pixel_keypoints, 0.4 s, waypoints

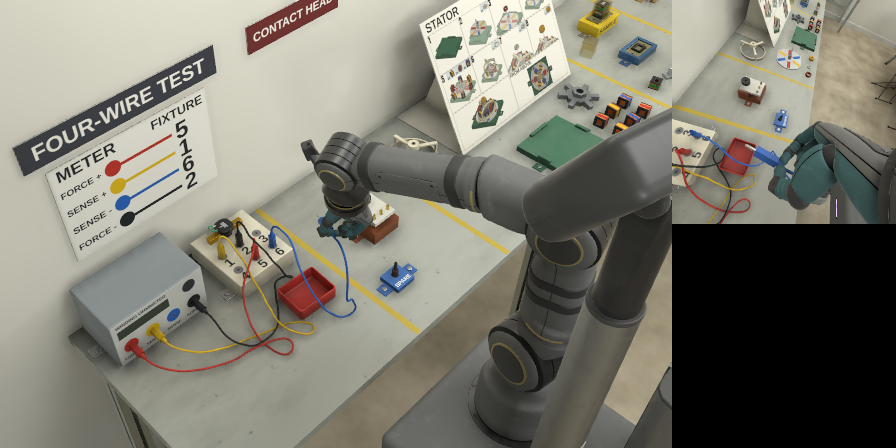R -7 21 1229, -52 58 63, 80 6 60, 0, tips 15 30 90, 16 45 92, 6 37 54. Base. Camera 1130, -1 -69 -72

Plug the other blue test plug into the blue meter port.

R489518514436582499445583502t500504498i500495497m500500500
